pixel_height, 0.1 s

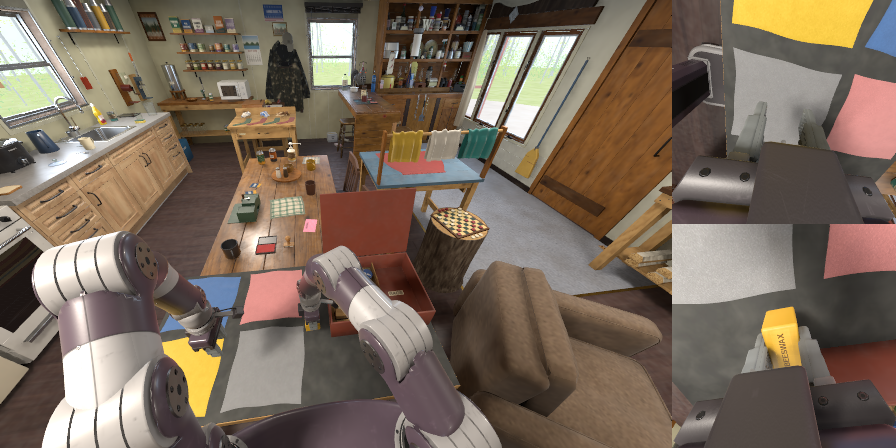R -86 825 422, 0 100 0, -16 0 99, 34. L -343 692 285, 0 100 0, -13 0 99, 40. Base. Camera 894, 0 63 77, 100 0 0

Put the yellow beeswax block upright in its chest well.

R311315111500500500497 L218343202
